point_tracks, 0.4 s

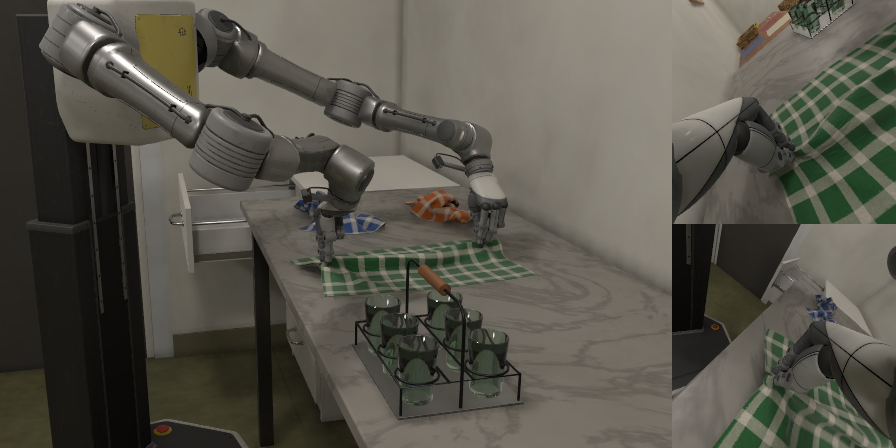R -18 67 1562, -1 96 29, -27 -28 92, 0, tips 17 42 135, 24 56 136, 9 58 136, -11 47 60. L 329 34 1671, 0 96 27, -28 -25 93, 0, tips 17 -41 134, 24 -54 136, 7 -48 134, -11 -46 60. Base. Camera 1319, 0 -96 -26
0: (326.4, 199.5, 1.528)
1: (327.5, 256.4, 1.553)
2: (325.0, 253.4, 1.571)
3: (0.017, 0.042, 0.135)
4: (0.024, 0.056, 0.136)
5: (0.009, 0.058, 0.136)
6: (-0.011, 0.047, 0.060)
10: (484.1, 185.8, 1.640)
11: (479.5, 236.9, 1.681)
12: (483.6, 239.3, 1.662)
13: (0.017, -0.041, 0.134)
14: (0.024, -0.054, 0.136)
15: (0.007, -0.048, 0.134)
16: (-0.011, -0.046, 0.060)
base: (0.000, 0.000, 0.000)

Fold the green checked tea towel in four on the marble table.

0: (326.4, 198.0, 1.526)
1: (327.4, 255.0, 1.551)
2: (324.9, 252.0, 1.570)
3: (0.021, 0.075, 0.121)
4: (0.021, 0.038, 0.129)
5: (0.005, 0.042, 0.128)
10: (484.3, 184.2, 1.639)
11: (479.6, 235.4, 1.680)
12: (483.7, 237.8, 1.661)
13: (0.021, -0.070, 0.122)
14: (0.021, -0.038, 0.129)
15: (0.005, -0.037, 0.128)
16: (-0.011, -0.047, 0.060)
